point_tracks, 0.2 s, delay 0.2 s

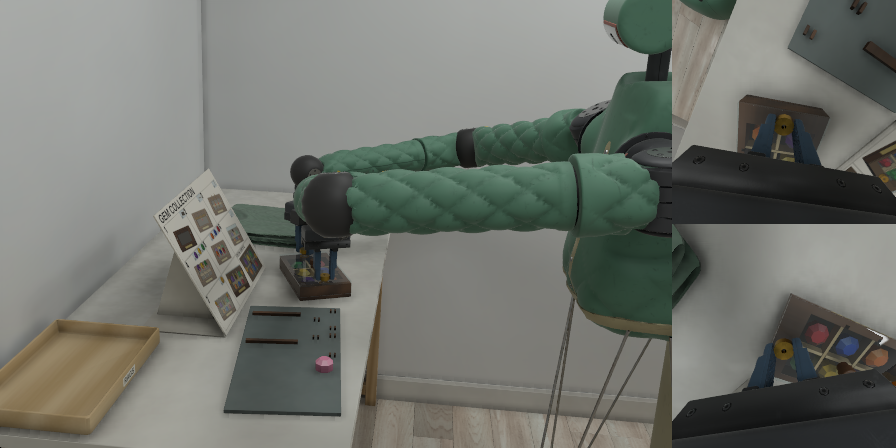R -82 65 2087, -4 95 30, 79 22 -58, 24. L -28 122 1912, -4 95 31, -97 4 -25, 24. Base. Camera 758, 3 -95 -30
0: (305.3, 204.2, 2.051)
1: (297.5, 245.7, 2.100)
2: (310.3, 249.7, 2.075)
10: (325.2, 226.2, 1.875)
11: (314.7, 273.8, 1.906)
12: (332.5, 272.7, 1.917)
base: (0.000, 0.000, 0.000)

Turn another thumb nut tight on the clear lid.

0: (305.3, 204.1, 2.051)
1: (296.1, 245.3, 2.103)
2: (311.8, 250.1, 2.072)
10: (325.6, 226.0, 1.875)
11: (311.7, 273.7, 1.904)
12: (335.5, 272.5, 1.919)
